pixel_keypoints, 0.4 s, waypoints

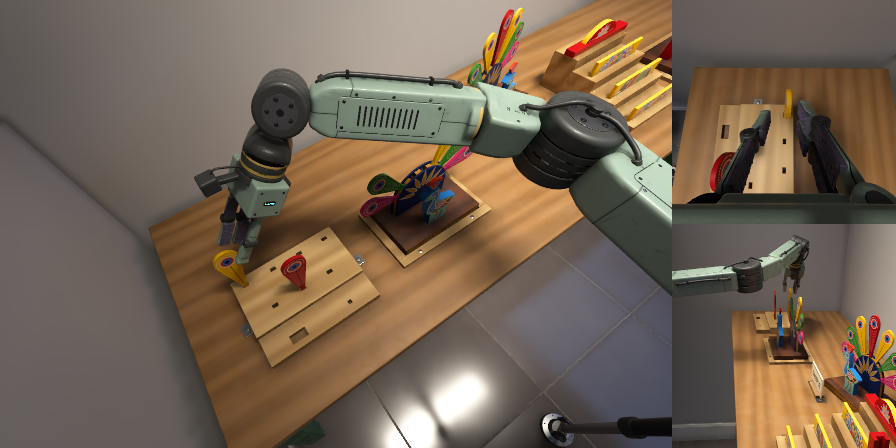R -161 34 534, -39 74 55, -55 -66 51, 34. Base. Camera 602, -9 -55 -83

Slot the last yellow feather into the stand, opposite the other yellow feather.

R411478551396573543387543534 B500500500
